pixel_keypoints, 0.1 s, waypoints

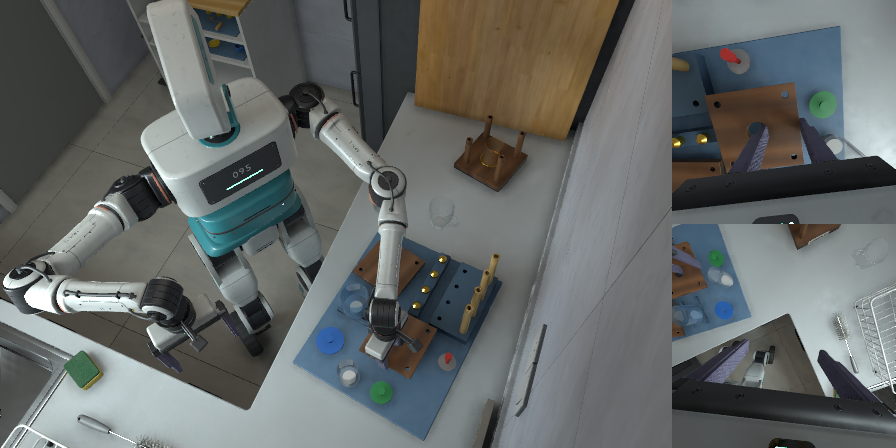R -284 270 1174, 10 54 84, -83 51 -23, 128. L 139 338 1401, 12 55 83, -52 74 -42, 56. Base. Camera 2198, -10 -54 -84

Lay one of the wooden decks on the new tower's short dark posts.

R352652500 L565621496561667497571634496 B500500500
